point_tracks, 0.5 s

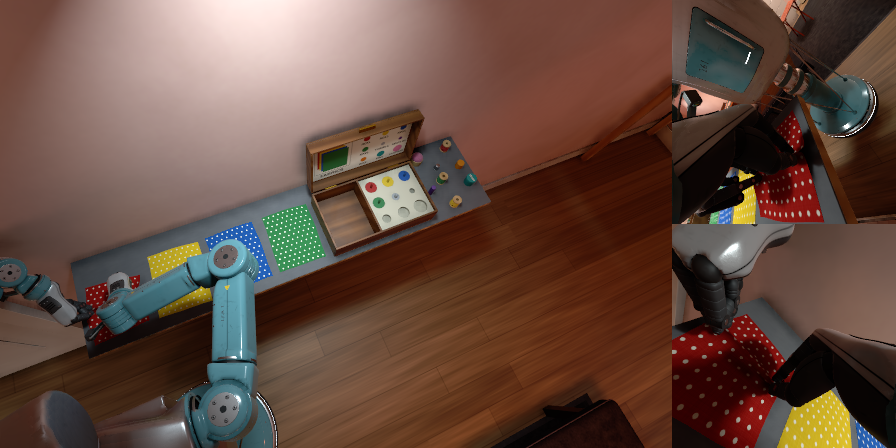R -571 193 1071, -10 36 93, -48 -83 28, 0, tips 15 30 124, 18 43 123, 6 45 63. L -670 236 1043, 17 20 96, -63 -73 26, 0, tips 15 -38 125, 17 -51 126, 6 -45 63. Base. Camera 1136, 9 -38 -92
0: (110.6, 282.9, 0.960)
1: (130.9, 295.6, 1.068)
2: (128.5, 289.3, 1.073)
3: (0.015, 0.030, 0.124)
4: (0.018, 0.043, 0.123)
5: (0.006, 0.045, 0.063)
10: (48.7, 310.8, 0.927)
11: (86.2, 307.2, 1.045)
12: (89.6, 313.1, 1.040)
13: (0.015, -0.038, 0.125)
14: (0.017, -0.051, 0.126)
15: (0.006, -0.045, 0.063)
base: (0.000, 0.000, 0.000)

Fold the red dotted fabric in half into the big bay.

0: (106.1, 280.6, 0.938)
1: (127.3, 293.8, 1.046)
2: (124.8, 287.3, 1.051)
3: (0.018, 0.057, 0.114)
4: (0.022, 0.023, 0.111)
10: (42.8, 309.1, 0.905)
11: (81.7, 305.7, 1.024)
12: (85.2, 311.6, 1.018)
13: (0.017, -0.052, 0.120)
14: (0.019, -0.036, 0.120)
